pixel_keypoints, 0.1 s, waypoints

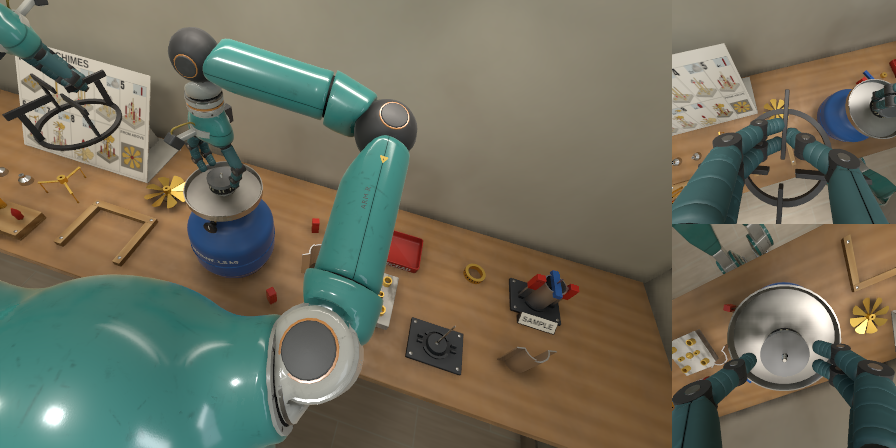R -232 -104 675, -12 60 79, -80 -53 29, 61, tips 0 -39 145, 12 39 146, -12 39 146. L -468 -255 605, 16 25 96, 82 51 -27, 0, tips 0 8 145, 12 -7 146, -12 -7 146. Camera 1502, 11 -61 -79

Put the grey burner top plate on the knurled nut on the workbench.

R375353507398439510372412506t500503501i500496500m500496500 L169205499245290498238283499t500469480i500528483m500533476
